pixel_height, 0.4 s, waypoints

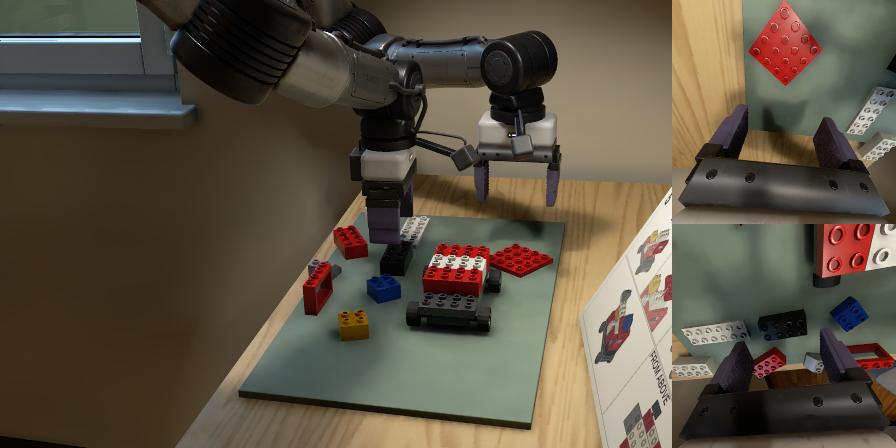R 44 464 1123, 0 100 0, -24 0 -97, 80. L 214 454 1176, 0 100 0, -95 0 31, 80. Base. Camera 537, -2 38 92, 100 6 0

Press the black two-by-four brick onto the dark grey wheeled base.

R392251028500500500500 L516191082 B500500500
